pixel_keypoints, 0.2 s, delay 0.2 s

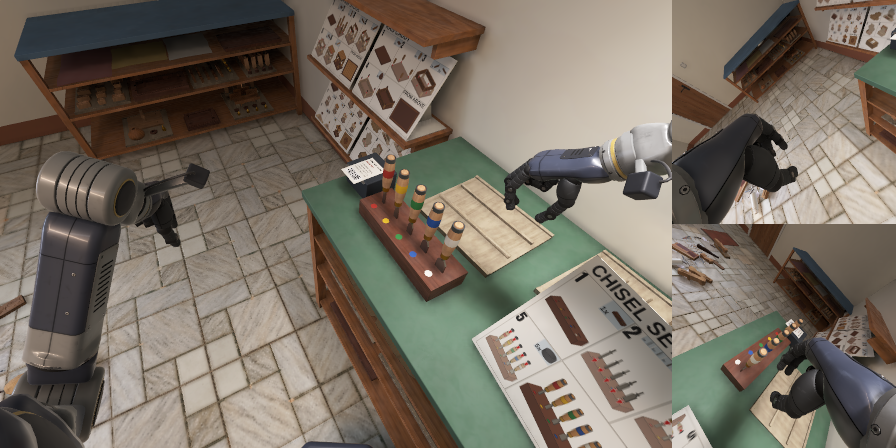R 334 -27 560, -1 64 77, -71 -55 44, 33, tips 15 23 124, 24 71 125, 6 71 125, -10 41 65, -22 40 59. L -290 12 573, 0 65 76, 38 70 -60, 17, tips 15 -25 125, 15 -69 126, 6 -43 74, -10 -41 66, -21 -39 59. Base. Camera 716, 0 -65 -76

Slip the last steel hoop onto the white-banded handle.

R748396481719492484693468483t500500500i500499500m500501500r500500500l501500501 L307433501t500501500i500500500m500500500r500500500l500500500 B500500500
